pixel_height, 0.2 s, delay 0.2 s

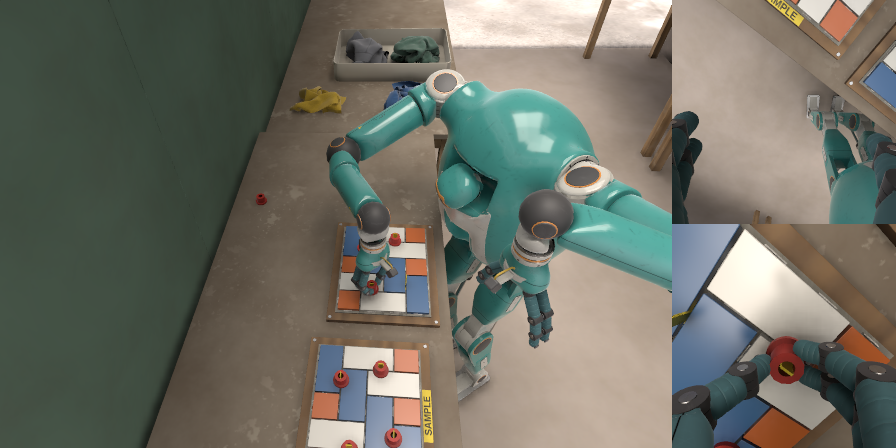R 45 940 688, 0 100 -2, -80 -1 -60, 16, tips 0 -17 145, 12 15 146, -12 18 146. L 279 711 462, 0 100 0, -46 0 89, 126, tips 0 75 145, 12 -74 147, -12 -74 147. Base. Camera 995, -4 72 69, 100 5 0

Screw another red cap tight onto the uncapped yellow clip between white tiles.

R372284055500597498485t500518492i500487495m500483493 L509305284 B500500500
